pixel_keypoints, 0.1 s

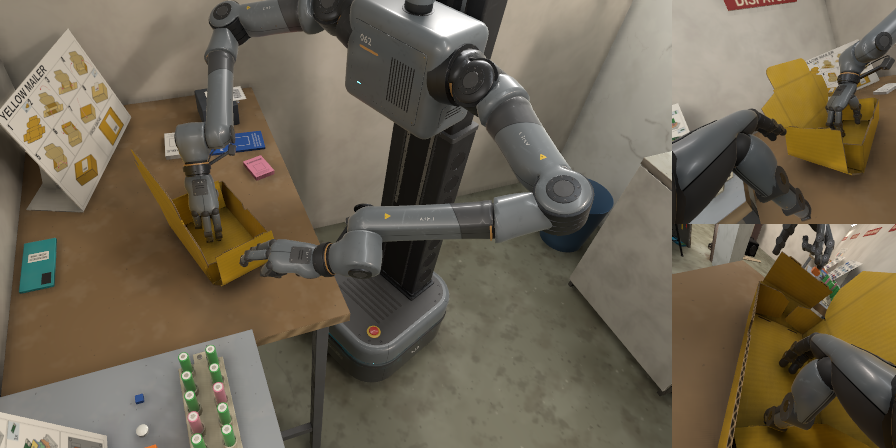R -307 4 1256, -4 70 72, 22 70 -67, 62, tips 16 5 123, 27 84 125, 6 84 124, -13 41 66. L -129 84 1041, -43 36 82, 89 28 35, 96, tips 17 12 122, 29 -102 125, 6 -106 125, -13 -41 67. Base. Camera 1743, 5 -69 -72

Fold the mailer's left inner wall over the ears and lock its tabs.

R372453511378490508380521512t501505501i500500500m500500501r500500500 L460537510456568508414555505t500487502i499511500m500512500r500500500 B500500500
